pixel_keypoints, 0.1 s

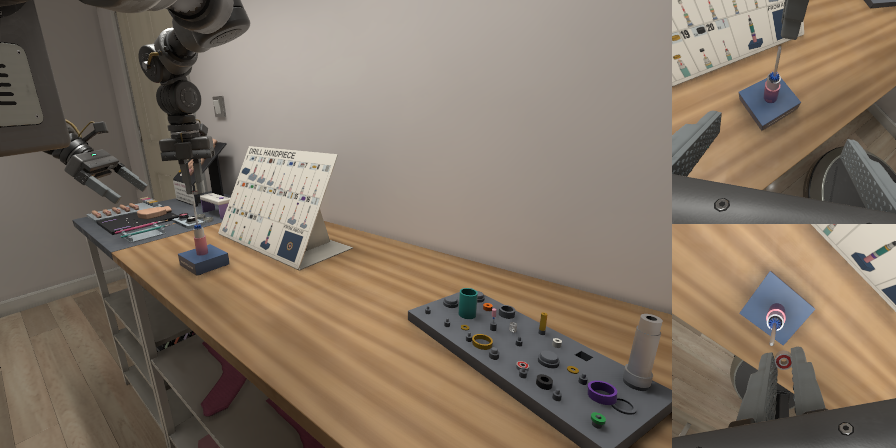R -343 -86 913, 5 95 31, 99 -9 9, 15. L -498 -79 903, 77 61 18, -2 31 -95, 110. Camera 390, -5 -95 -31

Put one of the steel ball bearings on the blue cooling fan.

R347369506351444507360443506 L249402500
